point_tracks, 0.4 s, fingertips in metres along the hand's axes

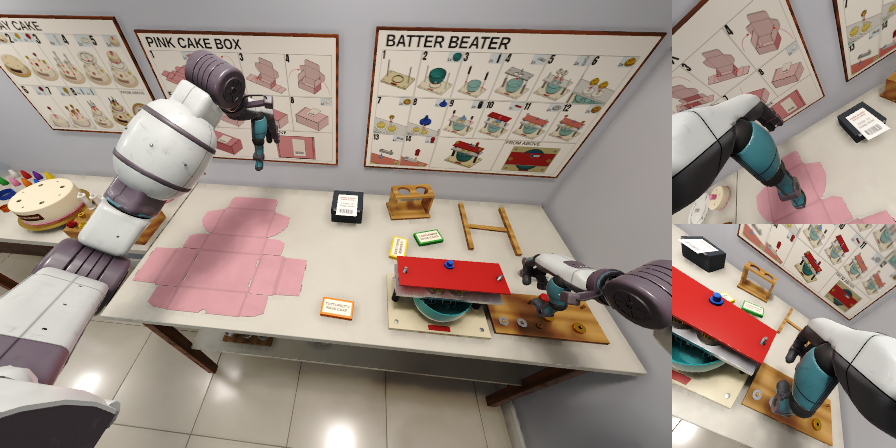R 474 170 634, 0 68 73, 11 -73 68, 21, tips 24 29 133, 25 87 135, 8 54 93. L -199 -212 748, 0 68 73, -12 72 -68, 119, tips 21 13 152, 30 -130 154, 6 -130 154. Base. Camera 749, 0 -68 -73
0: (560.7, 265.1, 0.546)
1: (533.0, 300.7, 0.620)
2: (526.4, 285.5, 0.648)
3 thumb: (0.024, 0.029, 0.133)
4 index: (0.025, 0.087, 0.135)
5 middle: (0.008, 0.054, 0.093)
10: (256.5, 107.2, 0.660)
11: (258.0, 163.0, 0.701)
12: (272.6, 137.2, 0.795)
13 thumb: (0.021, 0.013, 0.152)
14 index: (0.030, -0.130, 0.154)
15 middle: (0.006, -0.130, 0.154)
base: (0.000, 0.000, 0.000)

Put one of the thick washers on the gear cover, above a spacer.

0: (548.2, 279.2, 0.583)
1: (523.6, 311.2, 0.657)
2: (517.8, 296.3, 0.685)
5 middle: (0.009, 0.054, 0.094)
10: (256.5, 107.1, 0.660)
11: (257.9, 163.0, 0.701)
12: (272.5, 137.1, 0.795)
